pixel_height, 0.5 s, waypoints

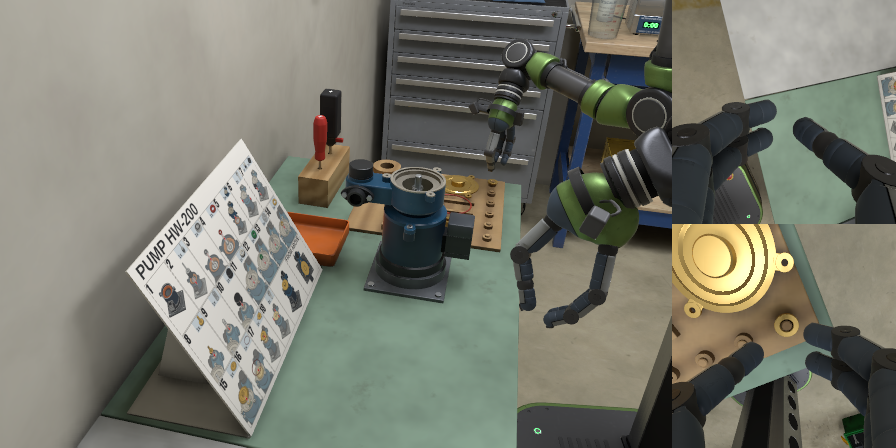R 386 674 1402, 0 100 0, 56 0 83, 29, tips 0 -24 145, 12 22 147, -12 23 146. L 234 446 570, -36 91 -23, -83 -20 51, 13, tips 0 15 145, 12 -14 147, -12 -15 147. Base. Camera 740, 1 52 85, 100 -2 0

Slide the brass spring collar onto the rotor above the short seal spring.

R493171037500500500499t500500500i500500500m500500500 L542304293500500500499t500499499i500500500m500500500 B500500500
